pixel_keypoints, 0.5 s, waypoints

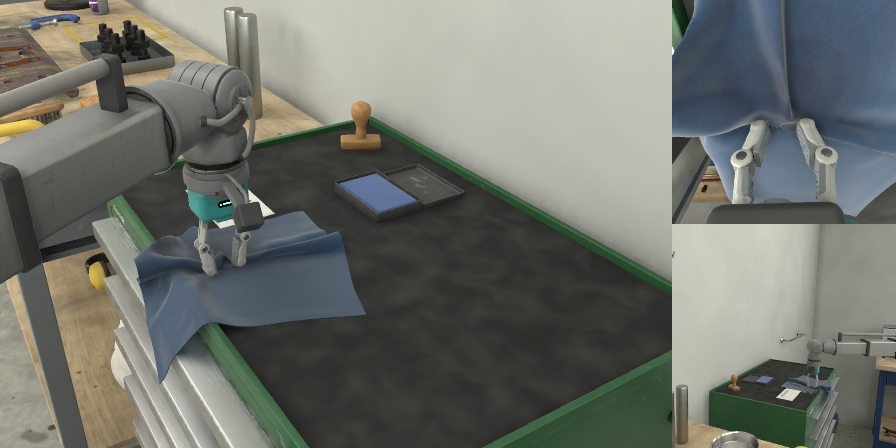R -128 41 819, 1 87 49, 86 -26 45, 27. Camera 448, -1 -87 -49

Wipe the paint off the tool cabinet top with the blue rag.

R380425476372578478407561476
